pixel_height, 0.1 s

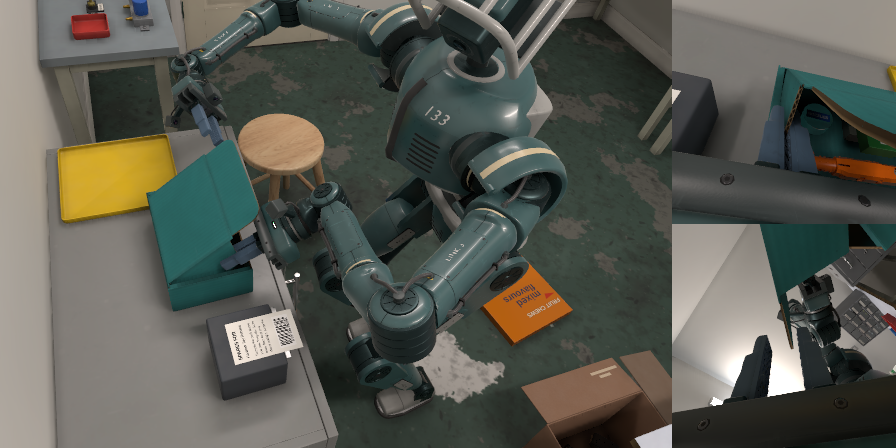R -164 725 830, 38 0 -93, 55 81 22, 26. L -106 803 589, -83 45 -32, -35 1 94, 2. Base. Camera 906, 8 76 65, 99 -11 0

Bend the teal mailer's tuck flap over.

R214137183500502500496 L227260103500500500502 B500500500
